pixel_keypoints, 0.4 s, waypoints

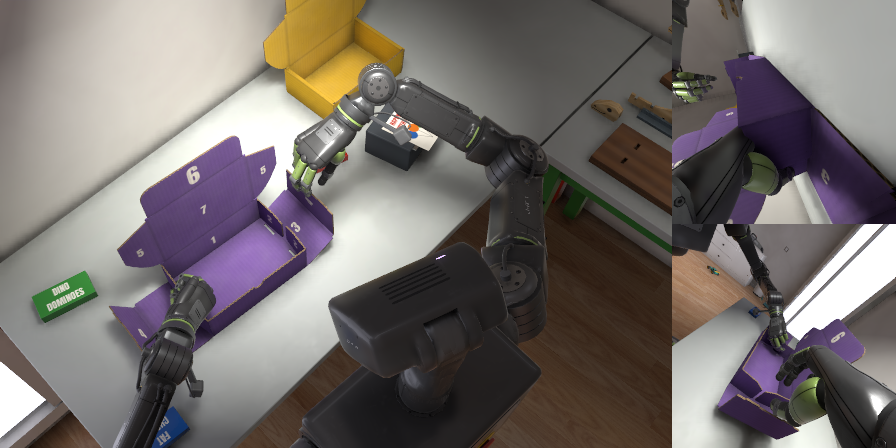R -41 -76 1290, -22 60 77, -75 40 -53, 25, tips 15 27 125, 24 67 125, 6 67 125, -10 41 66, -21 39 59. L -300 127 1321, -57 -29 77, -77 52 -37, 0, tips 16 -39 124, 24 -52 125, 6 -52 126, -10 -43 56, -22 -41 51. Base. Camera 1234, 0 -52 -85

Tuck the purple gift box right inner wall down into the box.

R536375568508432551491435541t500500500i500500501m500500500r500500500l500500500 L371637505341604504349596504t504483494i498508497m500507496r500500500l501501501
